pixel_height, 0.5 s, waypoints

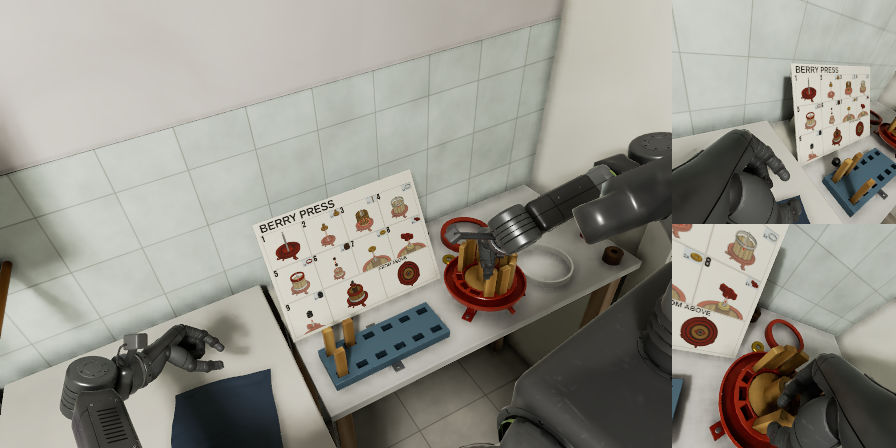R 252 735 722, 1 100 -1, 9 1 100, 10, tips 15 29 124, 16 63 126, 6 45 64, -10 42 57, -22 41 52. L -294 691 507, 73 67 13, 18 0 -98, 11, tips 15 -28 124, 15 -66 126, 6 -43 74, -10 -40 66, -22 -39 59. Base. Camera 883, -7 62 78, 99 10 0

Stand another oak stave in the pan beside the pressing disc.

R413287150500469501501t500499501i499503500m500498509r500497509l501498507 L215355191500500500501t500500500i500500500m500500500r500500500l500500500 B500500500
